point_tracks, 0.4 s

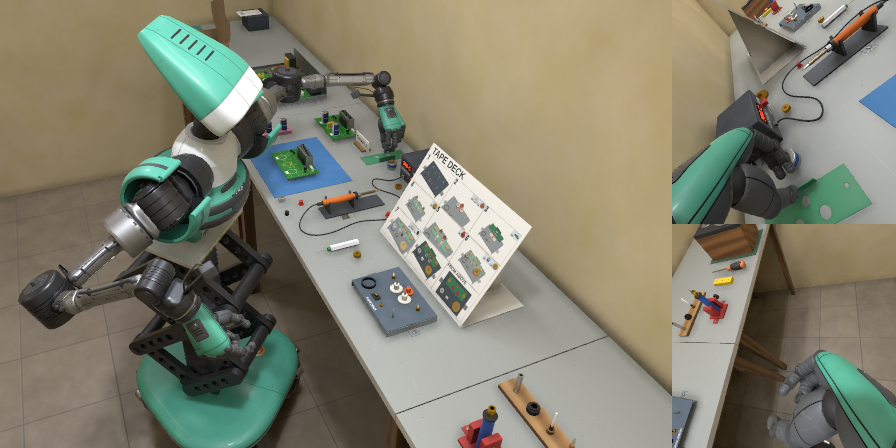R -173 216 1205, 53 14 84, 29 90 -33, 15, tips 15 26 124, 15 68 125, 7 44 74, -10 41 66, -22 39 59. L 170 -261 2097, -3 79 61, -38 -57 73, 13, tips 15 -33 125, 23 -61 125, 6 -61 125, -10 -40 66, -21 -39 60. Base. Camera 1096, 2 -80 -60
0: (202.8, 334.5, 1.104)
1: (244.1, 325.4, 1.211)
2: (248.4, 342.6, 1.199)
3: (0.015, 0.026, 0.124)
4: (0.015, 0.068, 0.125)
5: (0.007, 0.044, 0.074)
6: (-0.010, 0.041, 0.066)
7: (-0.022, 0.039, 0.059)
10: (388.1, 114.1, 2.024)
11: (383.0, 143.7, 2.109)
12: (387.3, 148.3, 2.085)
13: (0.015, -0.033, 0.125)
14: (0.023, -0.061, 0.125)
15: (0.006, -0.061, 0.125)
16: (-0.010, -0.040, 0.066)
17: (-0.021, -0.039, 0.060)
base: (0.000, 0.000, 0.000)

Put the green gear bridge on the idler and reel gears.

0: (203.4, 334.6, 1.104)
1: (244.6, 325.4, 1.211)
2: (248.9, 342.8, 1.199)
3: (0.016, 0.026, 0.124)
6: (-0.010, 0.041, 0.065)
10: (393.3, 123.0, 2.055)
11: (388.1, 151.6, 2.140)
12: (392.4, 156.3, 2.116)
16: (-0.010, -0.040, 0.067)
